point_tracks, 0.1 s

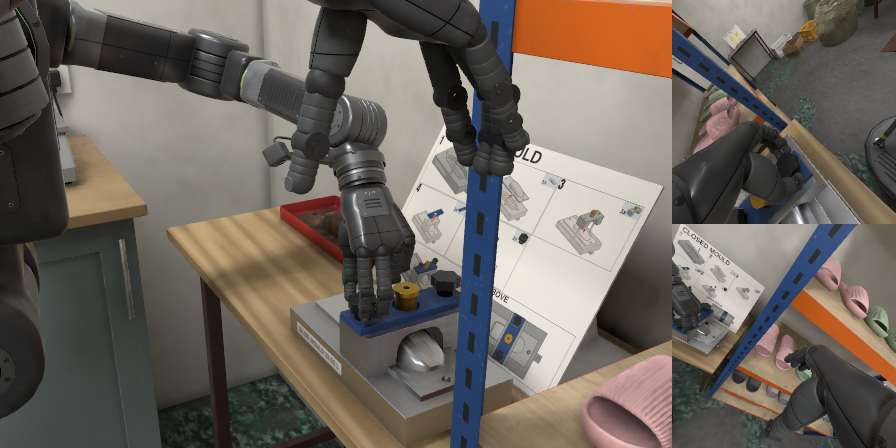R 34 -38 415, 1 93 37, 92 -15 37, 96, tips 15 -12 123, 21 106 124, 4 106 125, -13 107 122, -28 104 102. L 35 93 837, 1 93 36, -28 -35 90, 33, tips 25 -22 124, 23 -71 126, 6 -69 125, -9 -41 57, -22 -40 52. Base. Camera 524, -1 -93 -37
0: (396.0, -53.2, 0.371)
1: (301.8, 172.4, 0.394)
2: (472.1, 149.3, 0.436)
3: (0.015, -0.012, 0.123)
4: (0.021, 0.106, 0.124)
5: (0.004, 0.106, 0.125)
6: (-0.013, 0.107, 0.122)
7: (-0.028, 0.104, 0.102)
10: (364.2, 206.8, 0.793)
11: (356.9, 289.6, 0.861)
12: (370.4, 309.0, 0.813)
13: (0.025, -0.022, 0.124)
14: (0.023, -0.071, 0.126)
15: (0.006, -0.069, 0.125)
16: (-0.009, -0.041, 0.057)
17: (-0.022, -0.040, 0.052)
base: (0.000, 0.000, 0.000)

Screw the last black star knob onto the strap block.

0: (394.8, -53.4, 0.370)
1: (300.8, 172.6, 0.394)
2: (471.3, 149.2, 0.436)
10: (363.2, 203.3, 0.792)
11: (354.7, 285.0, 0.863)
12: (370.3, 307.5, 0.808)
13: (0.021, -0.015, 0.124)
14: (0.023, -0.077, 0.126)
15: (0.007, -0.076, 0.125)
16: (-0.009, -0.040, 0.059)
17: (-0.021, -0.040, 0.054)
